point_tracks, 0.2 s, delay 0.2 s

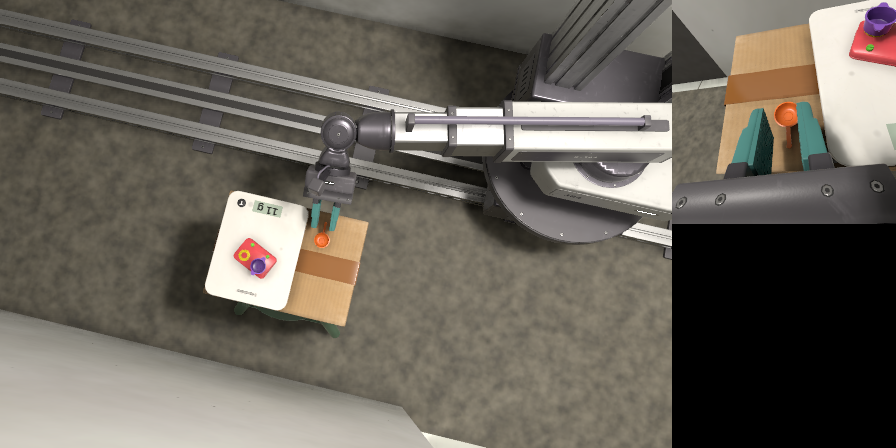R -23 -5 1215, -15 94 31, -98 -17 3, 25. Base. Camera 1665, 0 -16 -99
0: (332.5, 162.1, 1.178)
1: (334.6, 222.3, 1.214)
2: (312.3, 218.4, 1.216)
base: (0.000, 0.000, 0.000)

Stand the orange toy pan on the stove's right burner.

0: (334.2, 167.2, 1.179)
1: (336.6, 226.6, 1.221)
2: (310.7, 221.2, 1.223)
